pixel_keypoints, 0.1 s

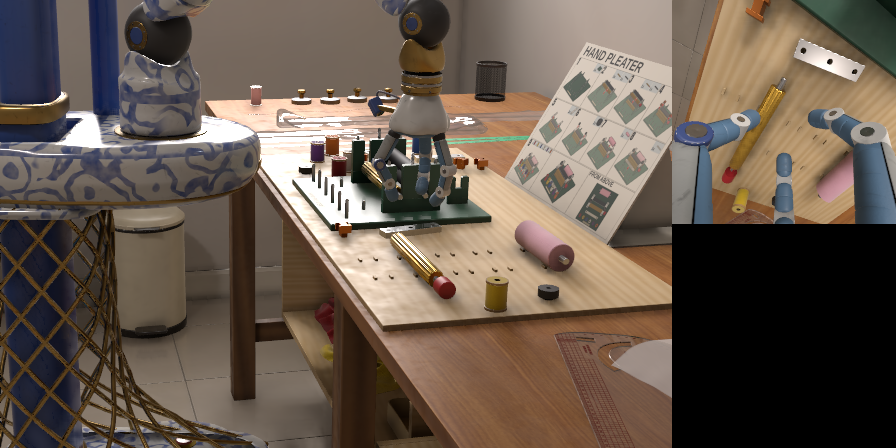R 120 -49 1674, -2 96 29, 97 -5 24, 56, tips 0 -36 146, 31 18 147, -32 18 147. Base. Camera 1338, 2 -96 -29

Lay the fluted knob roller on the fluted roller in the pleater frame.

R584368481555489480607485481t500500501i500500500m500500500
